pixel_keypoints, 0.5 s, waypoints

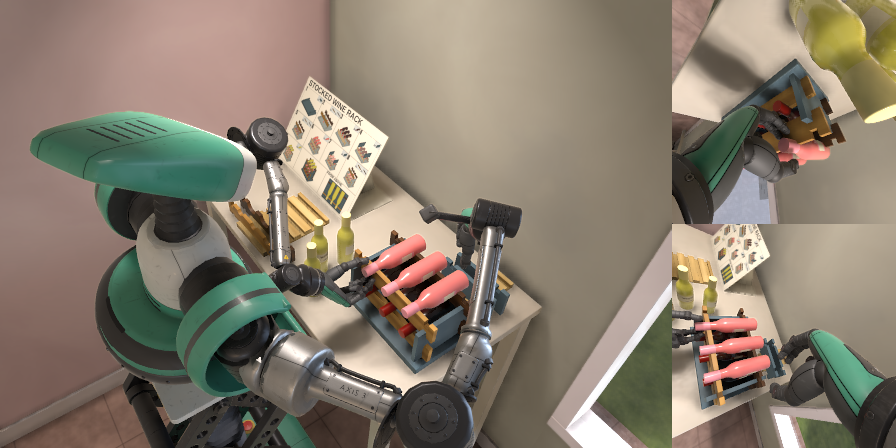R 252 55 1031, 0 71 70, 18 -69 70, 39, tips 15 19 124, 24 73 125, 7 74 125, -10 40 66, -21 39 60. L 70 111 1230, 86 -41 29, -18 -79 -59, 42, tips 16 -19 124, 23 -76 125, 6 -75 125, -10 -40 66, -22 -39 59. Base. Camera 1093, 1 -71 -70

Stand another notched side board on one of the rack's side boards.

R658452584641526584651504571t500504500i499497500m500497501r500500500l500500500 L472611490516562491520588488t499500500i500500500m500500500r500500500l501500500 B500500500
